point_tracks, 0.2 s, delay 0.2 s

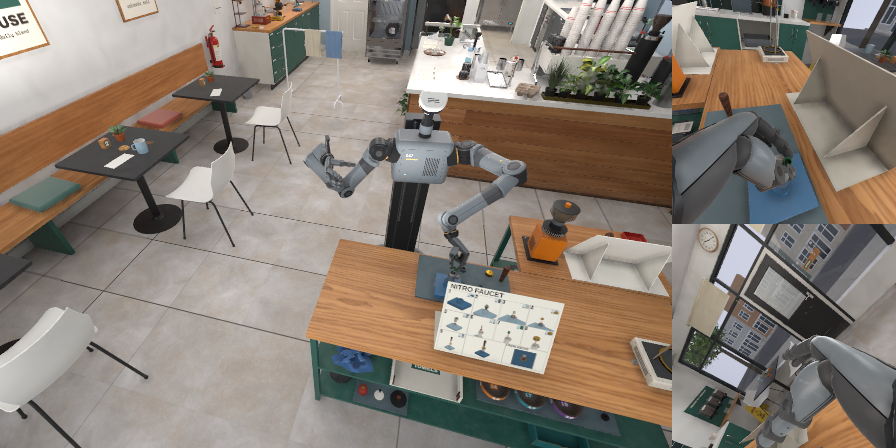R 45 -224 1453, 86 34 -39, -51 64 -58, 96, tips 17 -13 122, 29 106 123, 6 107 125, -18 107 121. L 536 195 1520, -33 94 9, -94 -33 5, 0, tips 17 -35 124, 25 -59 125, 6 -44 67, -13 -42 60. Base. Camera 1315, 0 -75 -67
0: (321.9, 163.8, 1.499)
1: (351.8, 164.0, 1.486)
2: (338.6, 178.8, 1.419)
3: (0.017, -0.013, 0.122)
4: (0.029, 0.106, 0.123)
5: (0.006, 0.107, 0.125)
6: (-0.018, 0.107, 0.121)
10: (463.2, 241.2, 1.509)
11: (451.5, 265.3, 1.520)
12: (455.8, 266.8, 1.519)
13: (0.017, -0.035, 0.124)
14: (0.025, -0.059, 0.125)
15: (0.006, -0.044, 0.067)
16: (-0.013, -0.042, 0.060)
base: (0.000, 0.000, 0.000)

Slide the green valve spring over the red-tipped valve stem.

0: (321.9, 163.9, 1.499)
1: (351.8, 164.1, 1.486)
2: (338.6, 178.9, 1.419)
10: (461.9, 244.8, 1.524)
11: (450.4, 268.7, 1.536)
12: (454.6, 270.2, 1.535)
13: (0.017, -0.037, 0.123)
14: (0.025, -0.056, 0.124)
